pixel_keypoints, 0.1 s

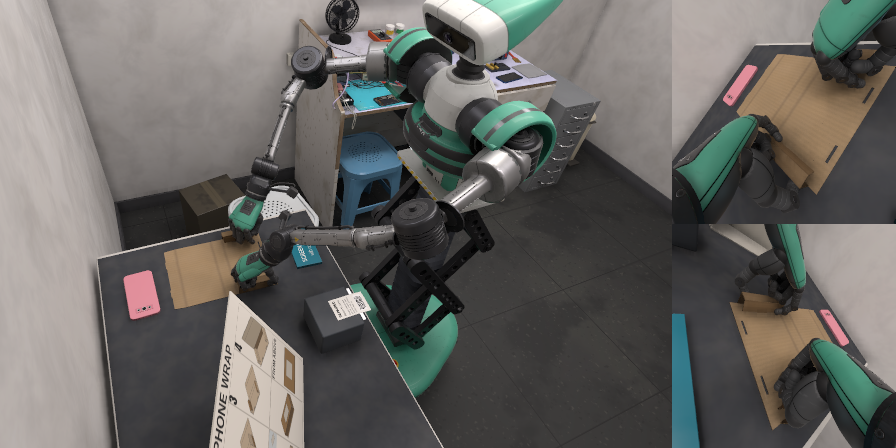R -249 53 1334, -9 72 69, -45 58 -67, 0, tips 21 44 80, 19 40 121, 6 43 75, -10 41 66, -22 38 59. L -212 158 1225, 3 71 70, 100 1 -6, 40, tips 15 -9 115, 16 -85 117, 6 -44 74, -10 -40 66, -22 -39 59. Base. Camera 995, 9 -72 -69

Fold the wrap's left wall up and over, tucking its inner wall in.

R412482504416525504412531504t500500500i499503501m500500500r500500500l501500500 L412543502430587503411588502t506498499i498501501m500500500r500500500l501499500 B500500500
